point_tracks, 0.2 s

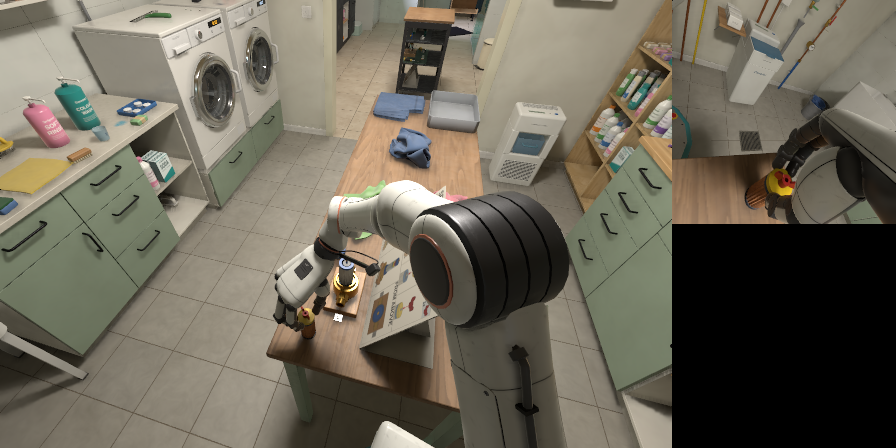R -75 232 780, -1 70 71, -81 41 -41, 33, tips 22 40 176, 34 93 178, 8 95 178, -14 57 89, -30 56 80. Camera 817, 0 -70 -71
0: (302.6, 288.2, 0.694)
1: (314.4, 308.5, 0.790)
2: (296.8, 319.5, 0.769)
3: (0.022, 0.040, 0.176)
4: (0.034, 0.093, 0.178)
5: (0.008, 0.095, 0.178)
6: (-0.014, 0.057, 0.089)
7: (-0.030, 0.056, 0.080)

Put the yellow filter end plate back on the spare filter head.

0: (302.3, 287.6, 0.692)
1: (311.7, 309.6, 0.786)
2: (299.1, 317.5, 0.770)
3: (0.023, 0.056, 0.172)
4: (0.033, 0.085, 0.176)
5: (0.008, 0.085, 0.175)
6: (-0.014, 0.058, 0.085)
7: (-0.029, 0.057, 0.077)
